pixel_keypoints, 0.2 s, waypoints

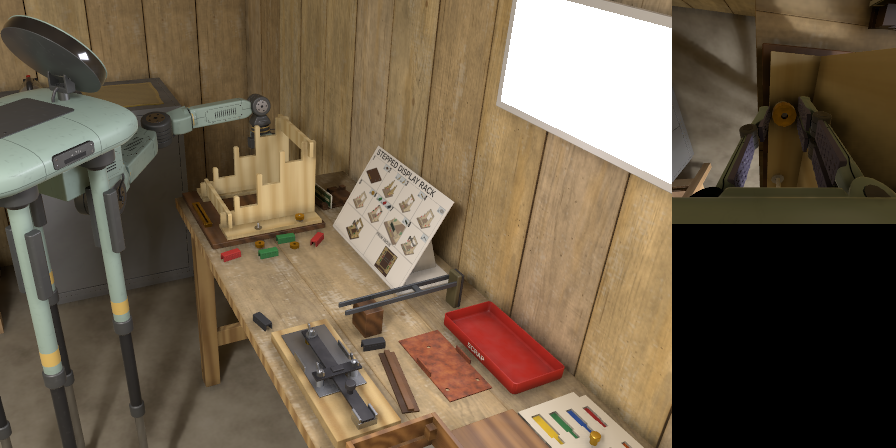R -255 -184 2368, 5 92 39, 49 32 -81, 35. Base. Camera 1051, 4 -88 -48

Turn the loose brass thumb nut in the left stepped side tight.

R425374500422421497434424503 B500500500
